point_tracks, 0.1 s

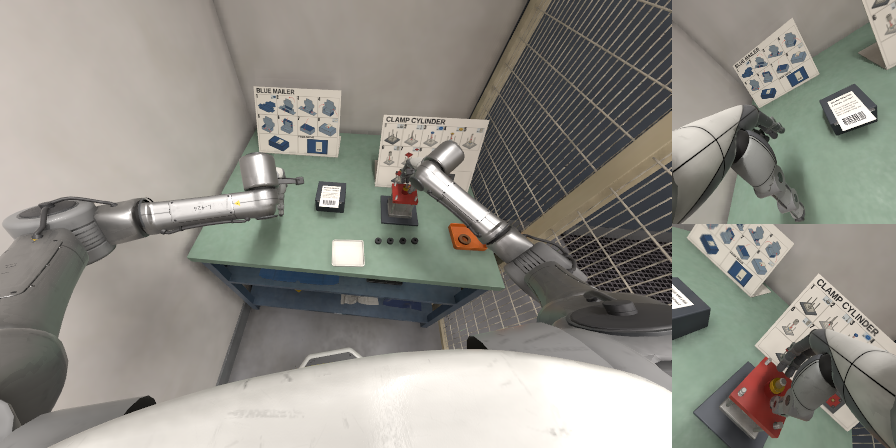R 268 -145 836, 0 58 82, -9 -81 57, 38, tips 14 24 134, 26 78 135, 7 78 136, -11 43 71. L -173 -86 732, 0 58 81, 16 80 -57, 104, tips 9 10 133, 25 -112 135, 6 -113 135, -11 -113 131. Base. Camera 755, 0 -58 -82
0: (416.4, 157.9, 0.738)
1: (408.9, 189.8, 0.820)
2: (404.7, 178.6, 0.853)
3: (0.014, 0.024, 0.134)
4: (0.026, 0.078, 0.135)
5: (0.007, 0.078, 0.136)
6: (-0.011, 0.043, 0.071)
10: (273.9, 167.9, 0.634)
11: (282.4, 211.3, 0.696)
12: (281.6, 183.3, 0.767)
13: (0.009, 0.010, 0.133)
14: (0.025, -0.112, 0.135)
15: (0.006, -0.113, 0.135)
16: (-0.011, -0.113, 0.131)
base: (0.000, 0.000, 0.000)

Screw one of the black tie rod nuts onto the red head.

0: (418.0, 153.9, 0.726)
1: (410.3, 186.6, 0.807)
2: (405.9, 175.5, 0.840)
6: (-0.011, 0.044, 0.070)
10: (273.8, 167.9, 0.634)
11: (282.4, 211.3, 0.696)
12: (281.6, 183.3, 0.767)
